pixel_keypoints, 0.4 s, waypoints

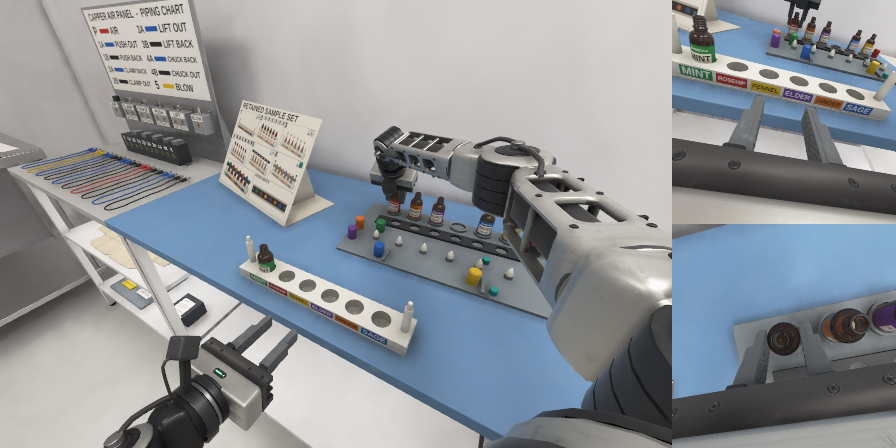R 171 -76 778, 24 49 84, 88 26 -40, 32. L -92 170 427, 49 -32 81, 87 27 -41, 41. Base. Camera 421, 0 -84 -55

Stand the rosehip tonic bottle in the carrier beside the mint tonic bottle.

R556413491552451490566456494 B500500500
